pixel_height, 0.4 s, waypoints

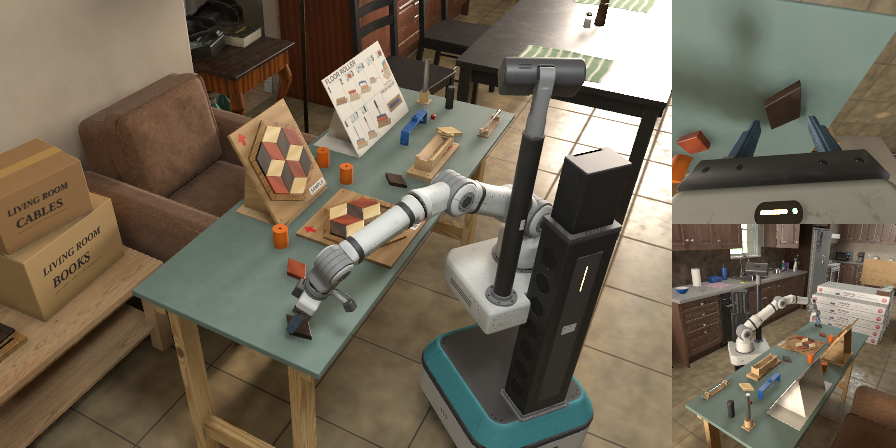R -101 1138 1143, -41 90 15, -33 1 -94, 68. Base. Camera 1179, 0 60 80, 100 0 0

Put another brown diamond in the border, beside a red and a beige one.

R297320028500499500494 B500500500
